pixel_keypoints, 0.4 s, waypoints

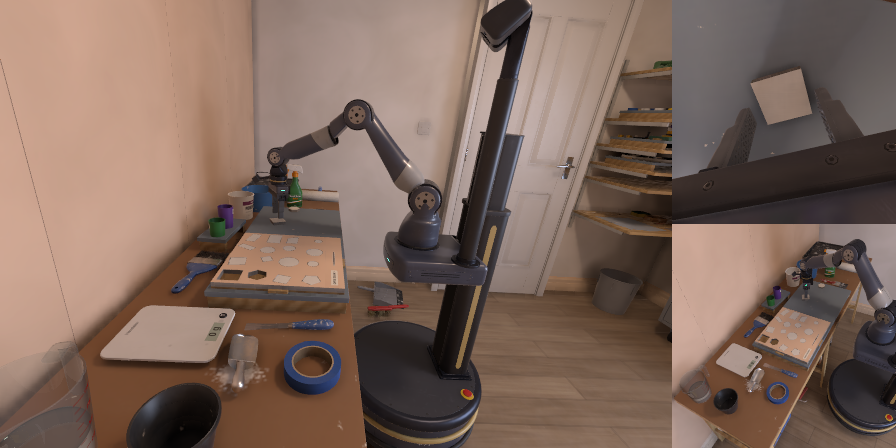R -234 -45 1239, -8 94 33, -47 -33 82, 61. Base. Camera 484, 7 -94 -34

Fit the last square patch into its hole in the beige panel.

R442447506445495506438486506 B500500500
